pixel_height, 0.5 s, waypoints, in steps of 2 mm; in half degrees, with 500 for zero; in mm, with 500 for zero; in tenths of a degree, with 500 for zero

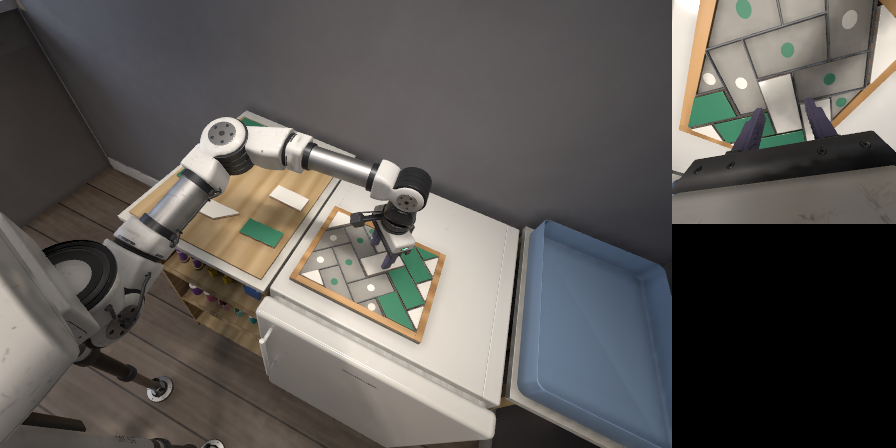R 190 624 392, 0 100 0, -33 0 95, 55. Base. Camera 1537, 10 80 60, 99 -13 0

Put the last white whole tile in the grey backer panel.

R322207464500553499503
